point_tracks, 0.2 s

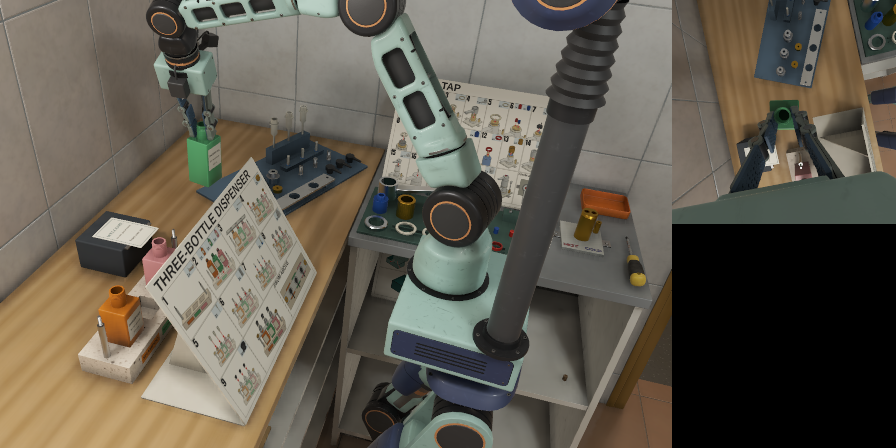R -278 -199 1270, 1 58 82, 97 19 -14, 25. Base. Camera 1722, 7 -82 -57
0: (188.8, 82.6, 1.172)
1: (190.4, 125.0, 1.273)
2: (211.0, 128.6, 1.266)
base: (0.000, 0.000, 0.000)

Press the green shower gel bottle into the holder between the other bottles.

0: (173.3, 88.5, 1.115)
1: (177.4, 133.1, 1.215)
2: (195.2, 135.6, 1.211)
